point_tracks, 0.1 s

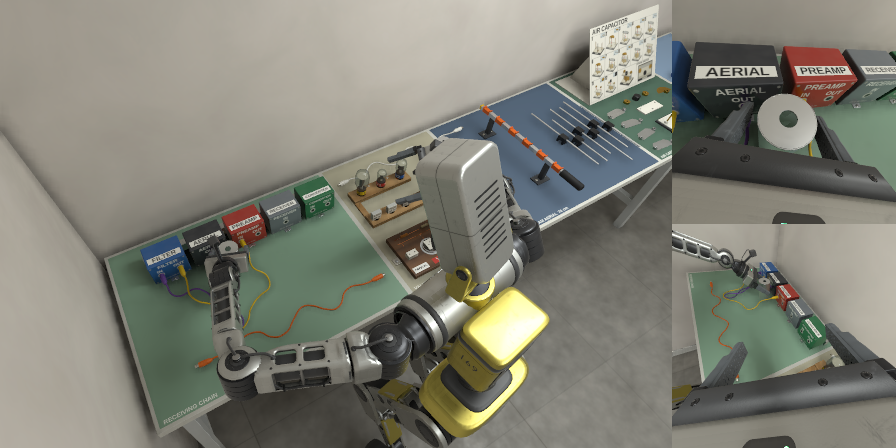R 160 -117 1175, -89 25 39, -14 -95 29, 110. L -313 82 1312, -15 -29 95, 98 -13 11, 82. Base. Camera 1156, 1 -61 -79
0: (439.9, 165.1, 1.128)
1: (400.1, 201.7, 1.156)
2: (391.2, 156.6, 1.193)
10: (225.5, 266.2, 1.199)
11: (246.4, 248.3, 1.318)
12: (211.4, 253.1, 1.306)
base: (0.000, 0.000, 0.000)

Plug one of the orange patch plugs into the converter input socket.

0: (440.0, 165.1, 1.128)
1: (400.1, 201.7, 1.156)
2: (391.2, 156.6, 1.193)
10: (225.4, 272.5, 1.176)
11: (246.9, 253.8, 1.295)
12: (211.3, 258.4, 1.284)
